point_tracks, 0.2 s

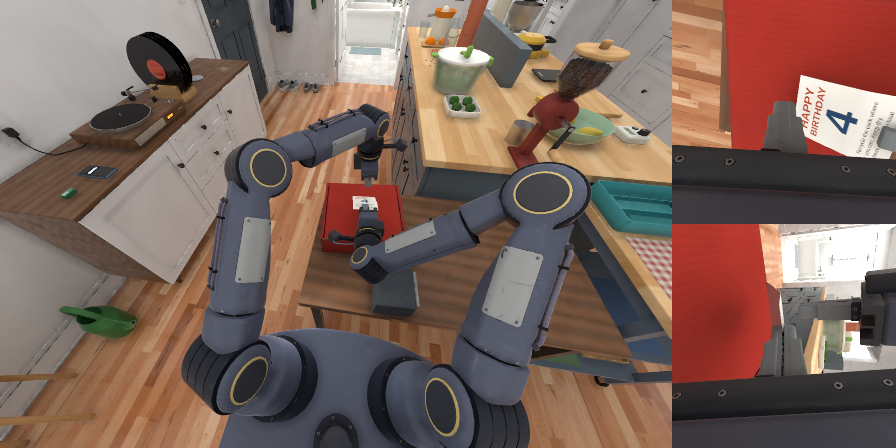R 88 -47 680, 6 -62 78, 2 -78 -62, 0. L 105 -136 738, 9 50 86, -5 87 -50, 0. Base. Camera 687, 0 -61 -80
0: (366.2, 233.5, 0.586)
1: (363.7, 210.3, 0.686)
2: (364.4, 204.9, 0.674)
10: (368.4, 153.7, 0.635)
11: (367.0, 184.0, 0.733)
12: (366.8, 179.2, 0.743)
base: (0.000, 0.000, 0.000)

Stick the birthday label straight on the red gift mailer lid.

0: (366.3, 231.2, 0.592)
1: (363.8, 209.5, 0.695)
2: (364.5, 203.3, 0.681)
10: (368.4, 153.7, 0.635)
11: (366.9, 184.2, 0.733)
12: (366.8, 179.0, 0.744)
